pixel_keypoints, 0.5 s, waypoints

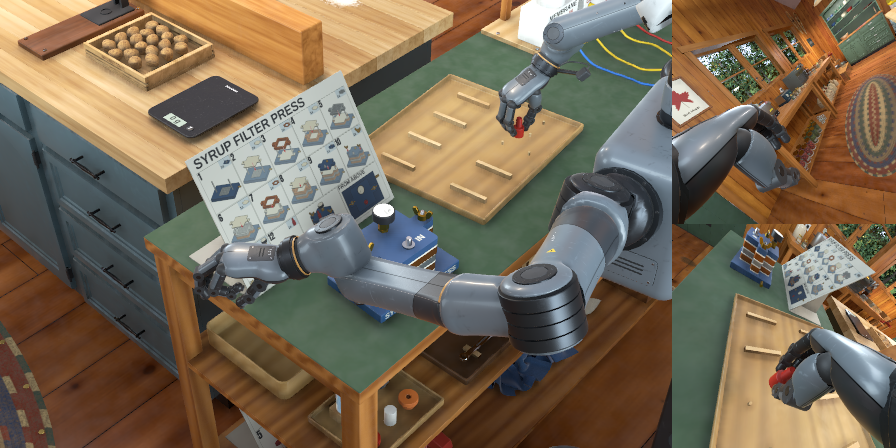R 407 -216 2102, 4 76 65, -94 25 -24, 13, tips 17 30 123, 25 62 124, 6 57 124, -13 38 60. L -172 107 1460, -43 67 60, 90 38 22, 40, tips 17 -18 124, 26 -75 125, 6 -75 124, -13 -40 66. Base. Camera 1294, -3 -76 -65

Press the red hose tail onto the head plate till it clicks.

R652301422652373424643376425t503528489i499485494m500486493r500500500 L418526500407613500371592500t499500500i500500500m500500500r500500500 B500500500
